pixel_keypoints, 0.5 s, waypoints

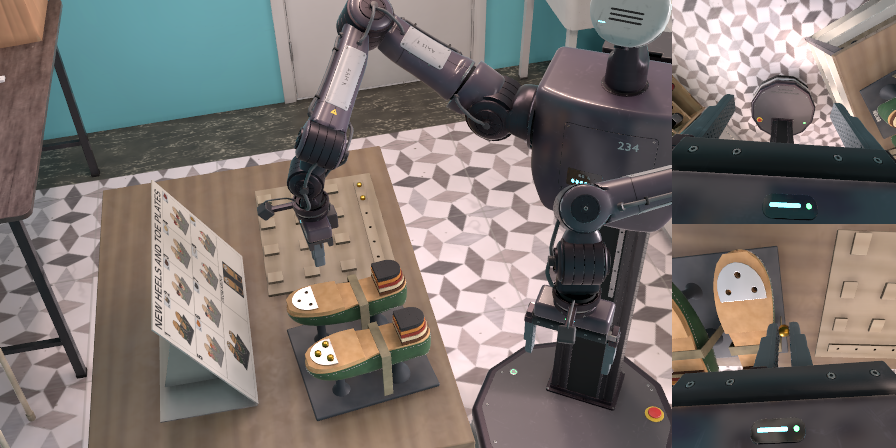R -35 65 1764, 9 73 68, -27 -64 72, 12. L 367 206 1415, 8 74 67, -90 -23 37, 110. Base. Camera 2241, -8 -74 -67

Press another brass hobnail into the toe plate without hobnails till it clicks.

R465534476473606479470595475 L736617500689676500770711500 B500500500
